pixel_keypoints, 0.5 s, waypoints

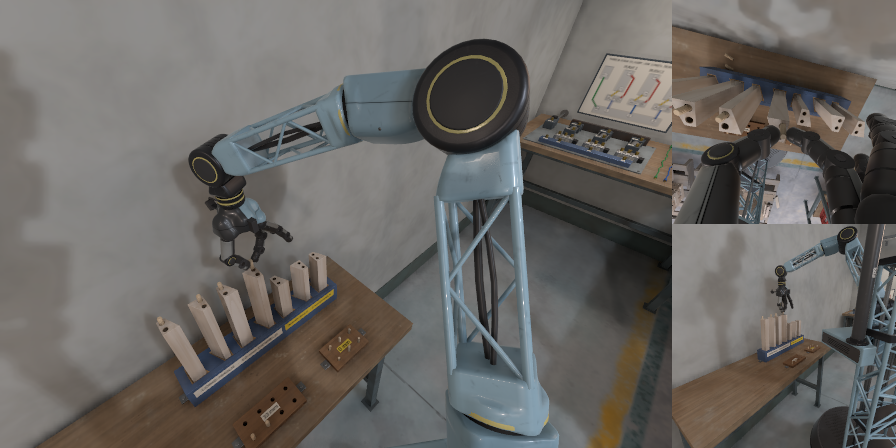R -219 87 783, 5 77 64, 60 -53 60, 6, tips 0 -17 176, 30 111 167, 0 13 178, -30 111 167. Base. Camera 909, 0 -77 -64

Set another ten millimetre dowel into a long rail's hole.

R403498503412555506417549500t500502499i500501500m500496498r500500500 B500500500
